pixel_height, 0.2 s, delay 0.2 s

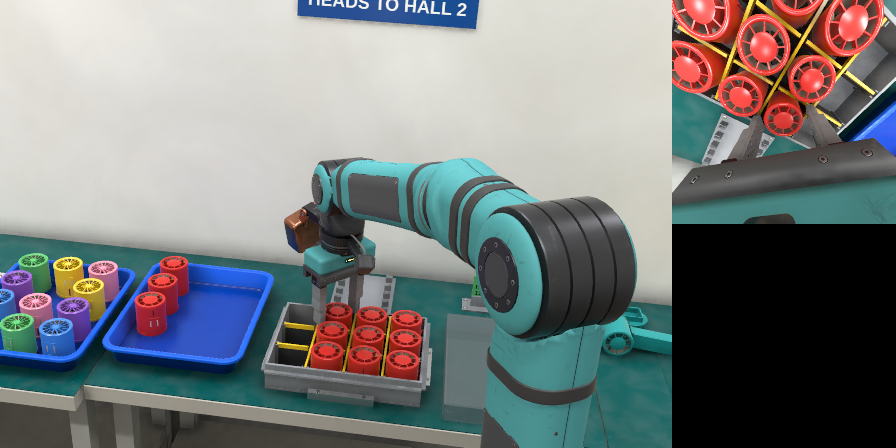R 33 746 1171, -1 100 0, -80 0 -60, 60. Camera 806, 2 45 89, 100 -4 0

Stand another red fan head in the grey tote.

R314287100
